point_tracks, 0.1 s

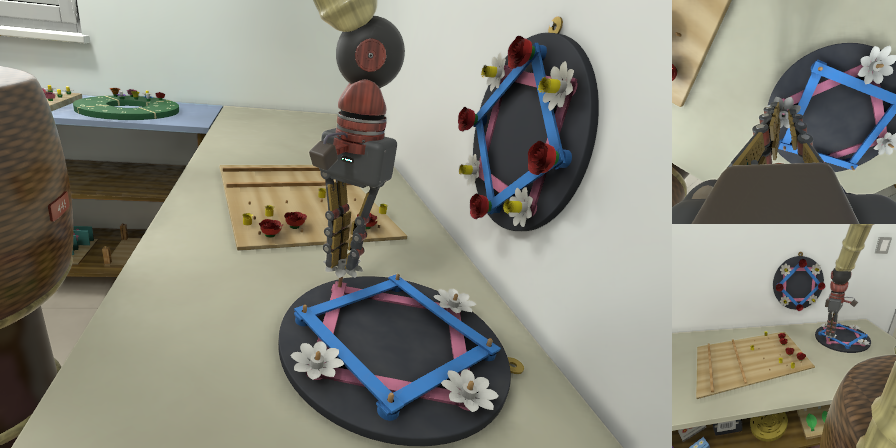R 13 44 620, -10 90 42, 84 30 -44, 14. Base. Camera 1161, 10 -90 -42
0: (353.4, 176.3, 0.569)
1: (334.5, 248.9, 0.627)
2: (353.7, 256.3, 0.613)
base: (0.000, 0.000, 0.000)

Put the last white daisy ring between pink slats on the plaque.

0: (352.6, 176.8, 0.569)
1: (334.6, 249.7, 0.627)
2: (353.0, 256.6, 0.613)
